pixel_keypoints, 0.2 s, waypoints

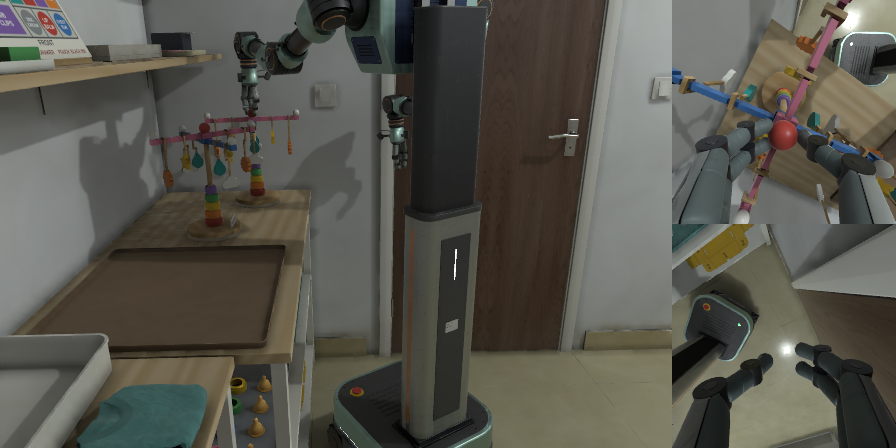R 249 -230 2035, 12 95 28, 41 -31 86, 24, tips 0 -21 145, 12 20 146, -12 20 146. L -304 -411 1893, 2 94 33, 49 28 -83, 25, tips 0 22 146, 12 -20 146, -12 -21 147. Base. Camera 1390, -2 -94 -33

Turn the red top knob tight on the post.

R560365500560412498564409503t500500500i500499500m500500500 L413278500415330502416329498t500493498i500504499m500506498 B500500500
